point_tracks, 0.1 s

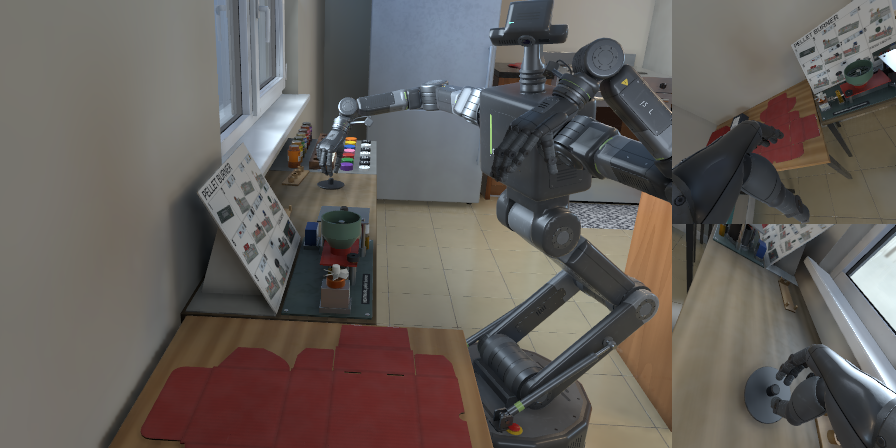R -12 -184 2068, -2 93 36, -61 28 -75, 24, tips 15 28 124, 24 67 126, 6 67 125, -10 40 66, -22 39 59. L 346 -98 1094, -2 93 36, 96 -8 27, 96, tips 15 12 123, 21 -106 124, 4 -106 125, -13 -107 122, -28 -104 102. Base. Camera 630, 2 -93 -36
0: (332.3, 135.7, 2.024)
1: (335.5, 168.5, 2.084)
2: (327.7, 171.2, 2.052)
3: (0.015, 0.028, 0.124)
4: (0.024, 0.067, 0.126)
5: (0.006, 0.067, 0.125)
6: (-0.010, 0.040, 0.066)
7: (-0.022, 0.039, 0.059)
10: (533.2, 103.4, 1.050)
11: (551.2, 167.5, 1.109)
12: (495.8, 171.2, 1.078)
13: (0.015, 0.012, 0.123)
14: (0.021, -0.106, 0.124)
15: (0.004, -0.106, 0.125)
16: (-0.013, -0.107, 0.122)
17: (-0.028, -0.104, 0.102)
base: (0.000, 0.000, 0.000)

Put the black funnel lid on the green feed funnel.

0: (332.1, 135.8, 2.024)
1: (335.4, 168.6, 2.084)
2: (327.6, 171.3, 2.051)
3: (0.015, 0.027, 0.124)
5: (0.006, 0.066, 0.125)
7: (-0.021, 0.039, 0.060)
10: (533.0, 103.4, 1.050)
11: (551.0, 167.4, 1.110)
12: (495.6, 171.2, 1.078)
